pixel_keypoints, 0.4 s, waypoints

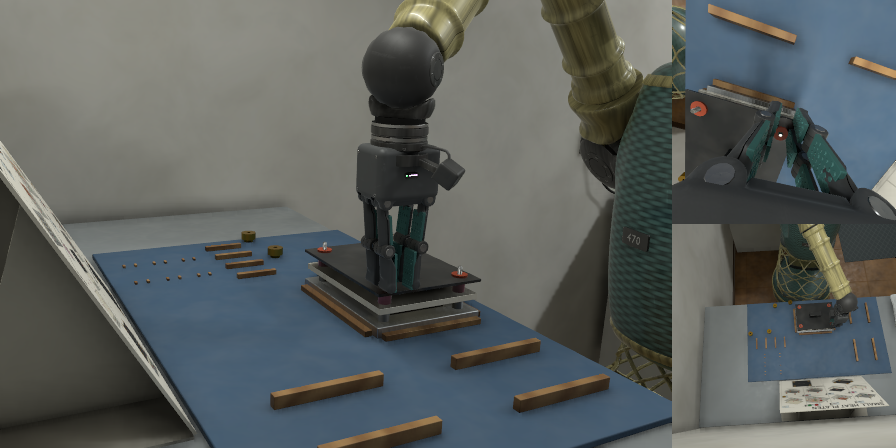R 66 54 829, -2 97 25, -88 10 -46, 19. Base. Camera 342, 3 -97 -24

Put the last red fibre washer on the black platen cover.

R561423501568572500544577502 B500500500
